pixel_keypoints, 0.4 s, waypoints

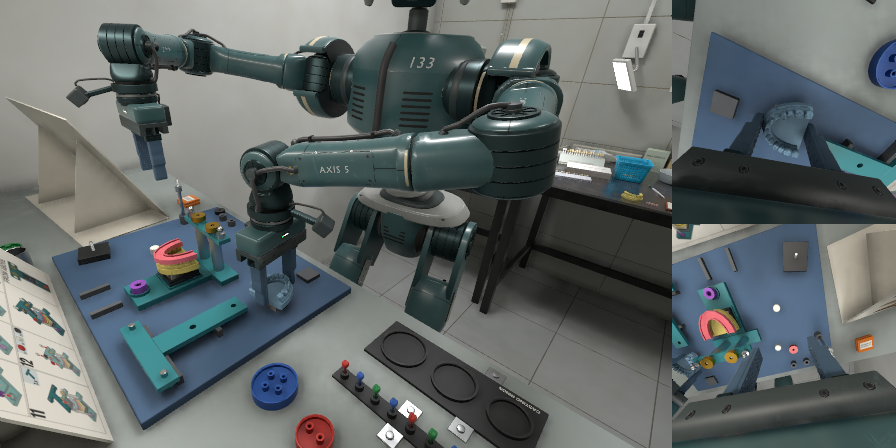R -350 -107 652, -3 89 46, -69 -35 63, 64. L -100 105 568, -3 89 46, -54 37 -76, 56. Base. Camera 1249, 3 -89 -46

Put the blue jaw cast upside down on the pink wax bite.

R304312492328419475317408489 L440482472426595486452563478 B500500500
